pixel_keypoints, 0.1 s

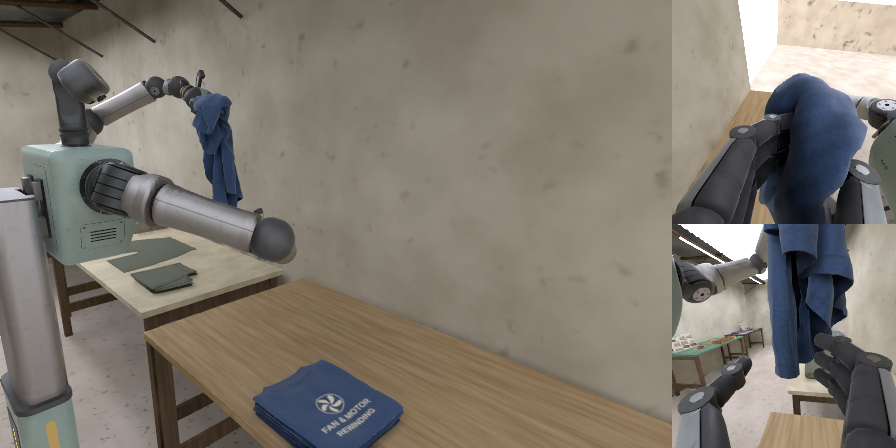R -353 8 1386, -82 -29 49, 55 -19 81, 72, tips 0 -47 145, 23 42 146, 0 42 146, -23 42 146. L -402 -379 1390, 70 49 -51, -66 18 -73, 11, tips 0 31 144, 23 5 144, 0 2 145, -23 6 143. Base. Camera 804, 1 -97 -24

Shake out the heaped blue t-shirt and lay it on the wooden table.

R416515506381503509400496503t500501500i500500500m500500500r500500500 L360311500376329503381329497t500469489i500512493m500515492r500510494 B500500500
